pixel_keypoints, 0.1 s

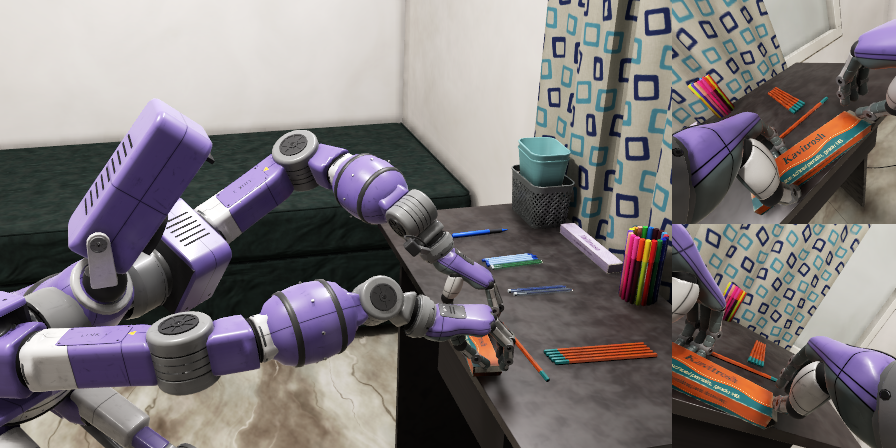R 248 212 1212, 50 77 40, 87 -44 -24, 11, tips 15 33 124, 21 60 125, 4 60 125, -12 60 122. L 238 178 1347, 3 97 23, -99 0 12, 41, tips 15 -17 124, 21 -73 125, 4 -71 125, -12 -68 121. Camera 729, -1 -91 -41

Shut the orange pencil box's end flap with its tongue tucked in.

R622620493645708494666694493t501501500i500500500m500500500r500499500 L634553501620650500646650501t500484498i500508498m500505498r500503499
